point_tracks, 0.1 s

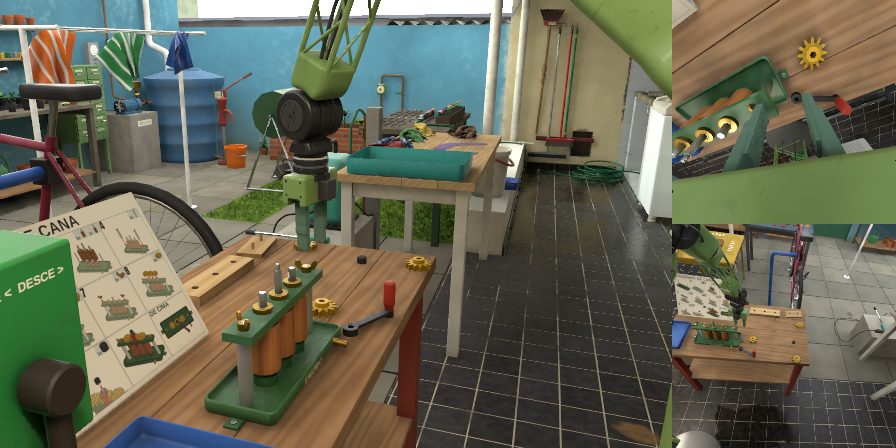R -45 39 1094, 0 96 29, 51 -25 82, 45. Base. Camera 524, 0 -96 -29
0: (310.0, 180.8, 1.058)
1: (301.2, 248.7, 1.067)
2: (320.2, 239.0, 1.120)
base: (0.000, 0.000, 0.000)

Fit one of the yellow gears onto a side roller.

0: (313.9, 189.5, 1.092)
1: (307.5, 255.8, 1.098)
2: (321.3, 245.0, 1.157)
